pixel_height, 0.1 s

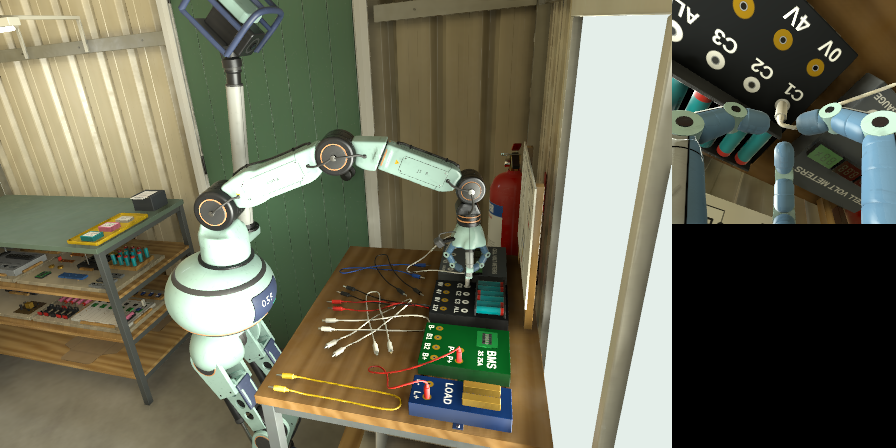R 303 634 1082, 0 100 1, 18 -1 98, 25, tips 0 -22 133, 17 10 133, -17 10 133. Base. Camera 711, -4 39 92, 100 9 0

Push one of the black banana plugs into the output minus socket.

R462263104500507499499t500502500i501501500m500500500 B500500500
